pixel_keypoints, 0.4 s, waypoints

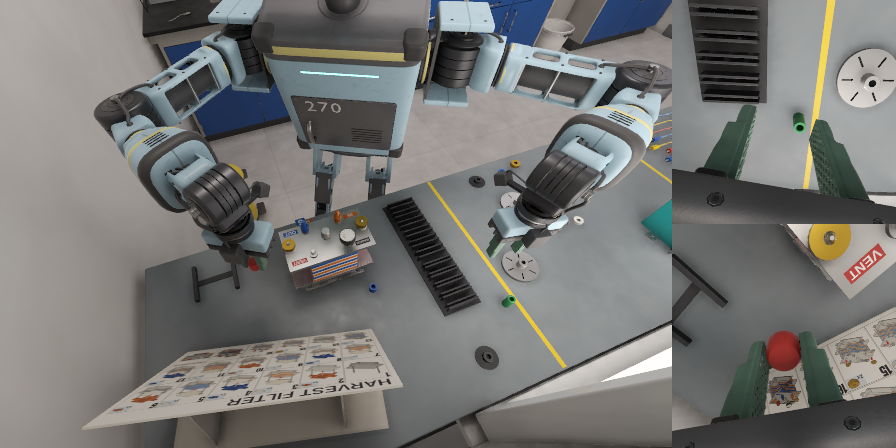R -164 77 613, 3 58 82, 98 14 -14, 26. L 352 52 637, 4 58 82, 98 -16 7, 44. Base. Camera 726, -4 -57 -82

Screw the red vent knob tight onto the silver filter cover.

R453482535458537522467531539 L693485500681532501652539501 B499500500
